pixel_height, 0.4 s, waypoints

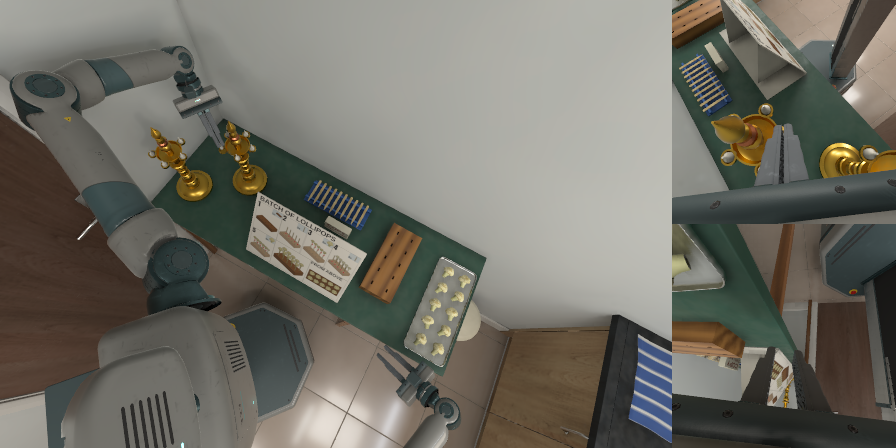R 268 1143 -60, -56 57 60, -73 0 -68, 26. L -314 914 609, 27 87 -42, -84 0 -54, 2. Base. Camera 1227, 8 94 34, 100 -9 0

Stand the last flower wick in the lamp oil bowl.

R383352084 L219144297500500500498
